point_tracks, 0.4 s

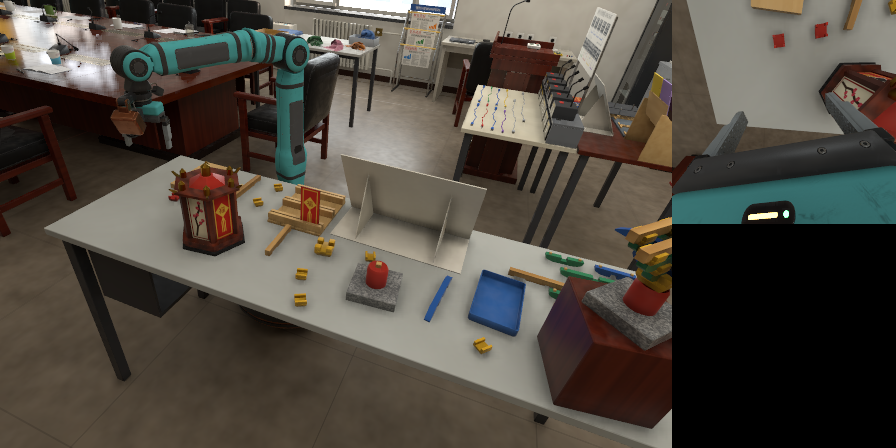R -561 -243 1175, -6 83 56, 100 8 0, 110. Camera 1518, 7 -83 -56
0: (139.1, 101.8, 1.108)
1: (126.2, 140.1, 1.175)
2: (169.3, 143.4, 1.175)

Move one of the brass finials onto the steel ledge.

0: (146.1, 100.3, 1.081)
1: (137.5, 141.6, 1.139)
2: (171.1, 141.2, 1.157)
